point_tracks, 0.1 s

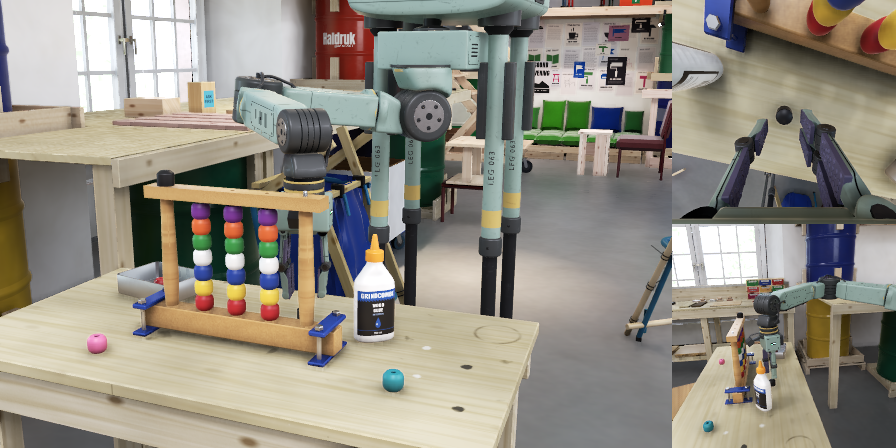R -49 97 1154, 0 97 23, -99 -3 12, 41. Camera 414, 0 -97 -23
0: (303.3, 210.6, 1.125)
1: (322.9, 284.6, 1.150)
2: (285.4, 283.1, 1.157)

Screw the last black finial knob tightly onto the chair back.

0: (303.4, 220.9, 1.129)
1: (322.9, 294.5, 1.153)
2: (285.5, 293.0, 1.160)
